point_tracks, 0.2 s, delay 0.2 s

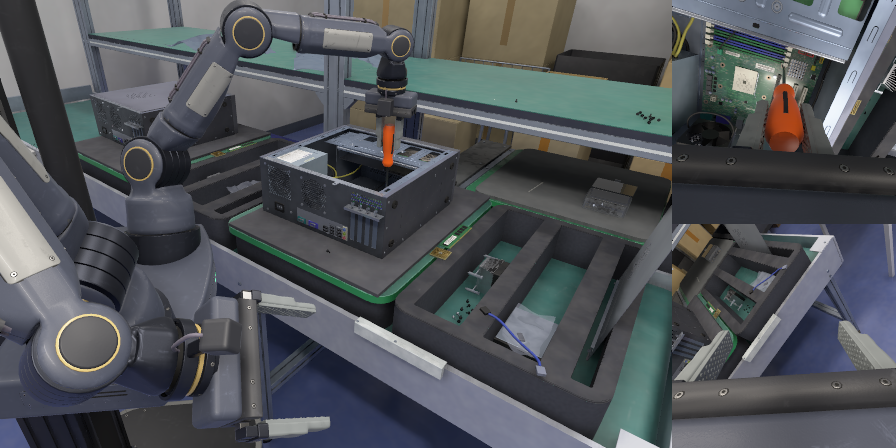R -30 151 477, 78 22 59, 14 85 -50, 110. L 126 -195 1060, 1 86 51, 90 22 -39, 32. Camera 672, 2 -87 -49
0: (201.7, 358.6, 0.406)
1: (301.3, 305.7, 0.510)
2: (314.9, 427.9, 0.445)
10: (390.4, 91.2, 0.998)
11: (397.9, 143.4, 1.050)
12: (377.6, 140.2, 1.070)

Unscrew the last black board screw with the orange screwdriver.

0: (201.7, 358.4, 0.406)
1: (301.3, 305.6, 0.510)
2: (314.9, 427.8, 0.445)
10: (390.4, 93.4, 1.000)
11: (391.9, 143.4, 1.064)
12: (383.7, 143.9, 1.061)
